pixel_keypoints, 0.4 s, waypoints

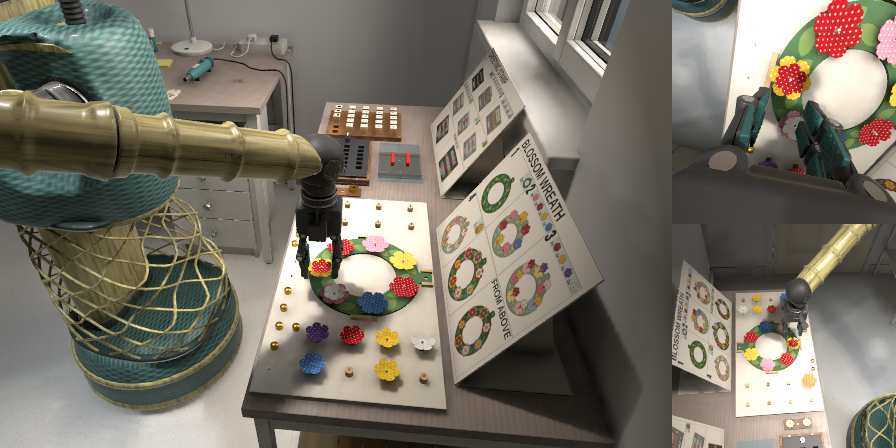R -31 76 913, -1 79 61, 100 5 -5, 46. Camera 694, 0 -79 -61

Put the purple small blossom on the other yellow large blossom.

R479563366461640373498637383
